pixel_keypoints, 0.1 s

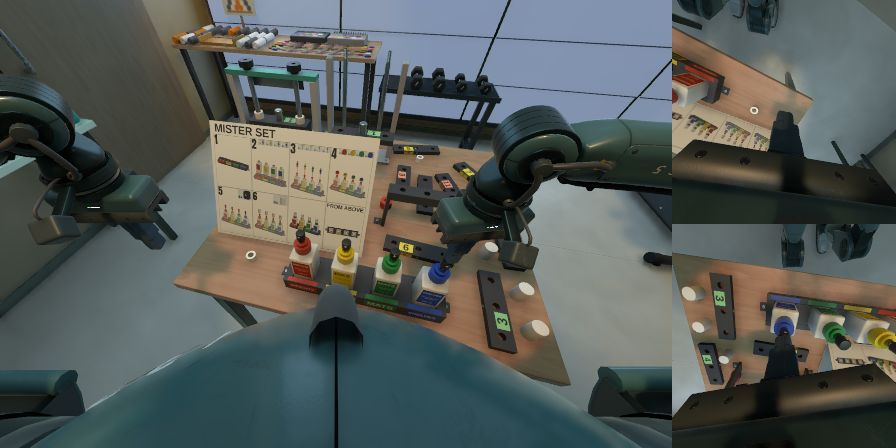R 200 54 398, 0 64 77, -99 9 -8, 0. L -303 28 387, 0 64 77, -100 0 -1, 0. Base. Head 0 50. Camera 547, 0 -64 -77

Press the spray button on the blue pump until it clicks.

R649473504620545503609547503 L263442500312524500327524500 E500500
